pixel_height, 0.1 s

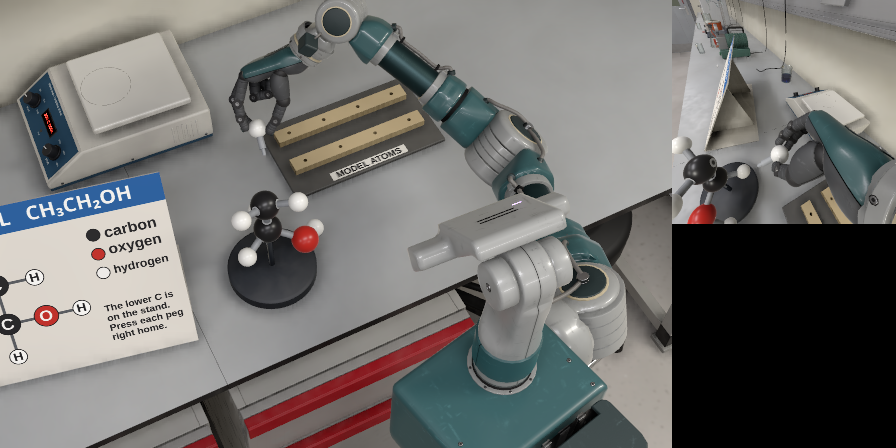R -141 1301 1069, -16 85 -51, -95 0 31, 23, tips 14 26 124, 24 64 126, 6 65 125, -10 43 57, -22 42 51. Camera 1528, -1 83 56, 100 1 0

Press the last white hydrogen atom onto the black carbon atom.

R248136229488497494485t501510498i498493498m500497499r500500500l501500500
